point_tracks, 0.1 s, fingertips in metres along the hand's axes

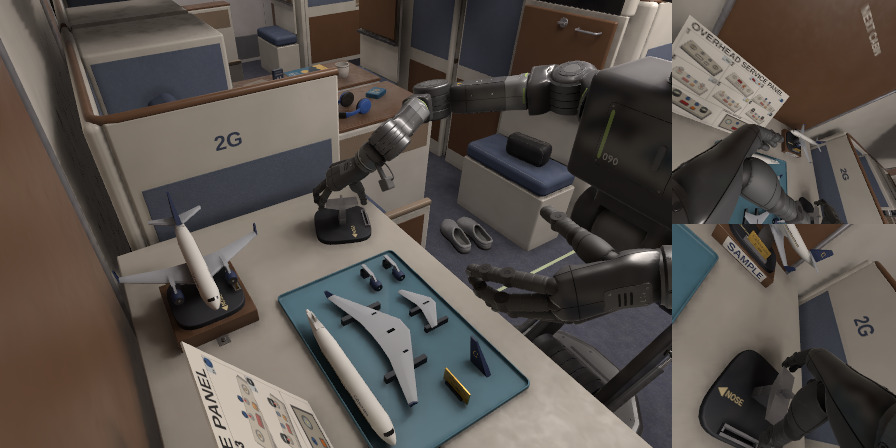R 15 -54 1096, 1 56 83, -100 7 -4, 94, tips 15 -8 124, 24 100 126, 7 102 125, -10 41 59, -22 41 53. L 205 23 501, -47 -38 80, 78 -59 18, 96, tips 15 12 123, 21 -106 124, 4 -106 125, -13 -107 122, -28 -104 102. Base. Camera 694, -3 -80 -60
0: (341.1, 170.2, 0.997)
1: (363.5, 200.0, 1.099)
2: (318.2, 203.3, 1.094)
3 thumb: (0.015, -0.008, 0.124)
4 index: (0.024, 0.100, 0.126)
5 middle: (0.007, 0.102, 0.125)
6 ring: (-0.010, 0.041, 0.059)
7 little: (-0.022, 0.041, 0.053)
10: (616.2, 297.0, 0.406)
11: (548.6, 213.5, 0.512)
12: (476.7, 274.3, 0.491)
13 thumb: (0.015, 0.012, 0.123)
14 index: (0.021, -0.106, 0.124)
15 middle: (0.004, -0.106, 0.125)
16 ring: (-0.013, -0.107, 0.122)
17 little: (-0.028, -0.104, 0.102)
base: (0.000, 0.000, 0.000)

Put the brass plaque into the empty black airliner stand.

0: (341.2, 170.1, 0.997)
1: (363.8, 199.8, 1.099)
2: (318.2, 203.2, 1.094)
3 thumb: (0.015, -0.009, 0.124)
4 index: (0.024, 0.102, 0.126)
6 ring: (-0.010, 0.041, 0.063)
7 little: (-0.021, 0.039, 0.056)
10: (616.3, 296.6, 0.405)
11: (548.6, 213.3, 0.512)
12: (476.7, 274.0, 0.491)
